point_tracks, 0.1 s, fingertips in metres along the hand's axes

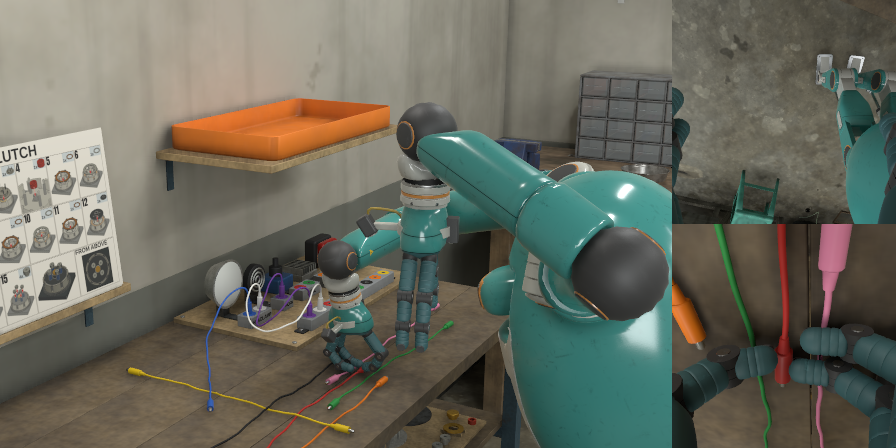R 49 281 1810, 20 92 34, -83 -3 55, 9, tips 0 -13 128, 12 17 128, -12 10 132. L 108 117 1193, 0 96 26, 25 -25 93, 126, tips 0 75 145, 12 -74 147, -12 -74 147. Base. Camera 752, 0 -96 -26
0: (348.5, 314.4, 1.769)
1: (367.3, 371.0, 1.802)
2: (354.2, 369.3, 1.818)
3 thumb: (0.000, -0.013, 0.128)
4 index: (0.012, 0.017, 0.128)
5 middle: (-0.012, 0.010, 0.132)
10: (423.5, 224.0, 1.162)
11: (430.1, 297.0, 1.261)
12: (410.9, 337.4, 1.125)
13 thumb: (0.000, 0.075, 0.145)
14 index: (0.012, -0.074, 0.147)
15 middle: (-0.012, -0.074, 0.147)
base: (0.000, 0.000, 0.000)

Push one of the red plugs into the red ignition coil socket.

0: (348.0, 315.2, 1.769)
1: (364.6, 371.5, 1.805)
2: (355.7, 370.3, 1.816)
3 thumb: (0.000, -0.009, 0.126)
4 index: (0.012, 0.018, 0.129)
5 middle: (-0.012, 0.005, 0.128)
10: (423.4, 224.0, 1.162)
11: (430.0, 297.0, 1.262)
12: (410.8, 337.4, 1.125)
